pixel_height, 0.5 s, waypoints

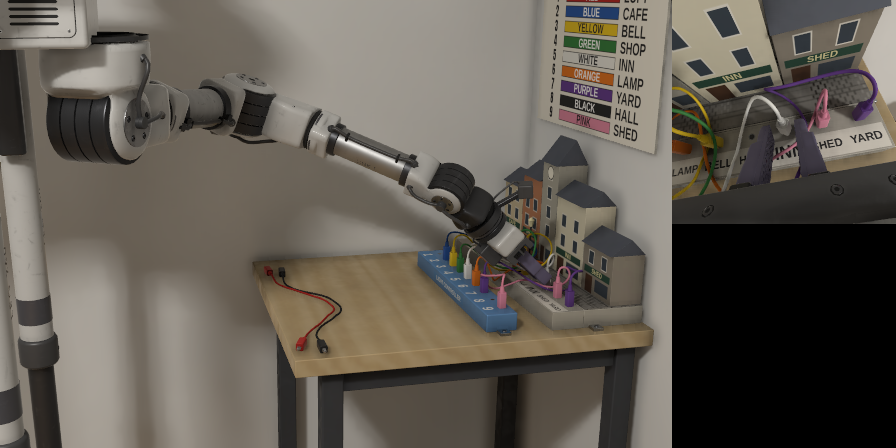R 342 458 1413, 71 69 15, 22 -1 -98, 23. Base. Camera 517, 0 25 97, 100 0 0

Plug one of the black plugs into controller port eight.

R495244114471480519509 B500500500
